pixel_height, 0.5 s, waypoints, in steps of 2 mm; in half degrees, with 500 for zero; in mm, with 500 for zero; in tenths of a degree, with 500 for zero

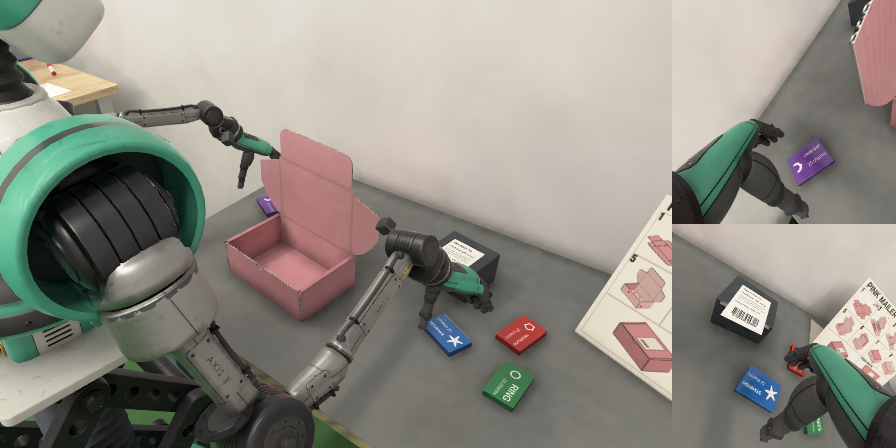R 207 649 671, 4 100 0, 88 -3 48, 96, tips 15 -10 123, 21 104 124, 4 104 125, -13 106 122, -28 102 104. L -190 650 1155, 2 100 0, -93 2 -38, 96, tips 15 11 123, 21 -104 125, 4 -104 125, -12 -105 122, -28 -103 103. Base. Camera 1510, 0 56 83, 100 0 0

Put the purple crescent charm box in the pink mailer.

R445325400500501500460t500526501i500481501m500477500r500480499l500479506 L261179430500500500499t500500500i500500500m500500500r500500500l500500500 B500500500
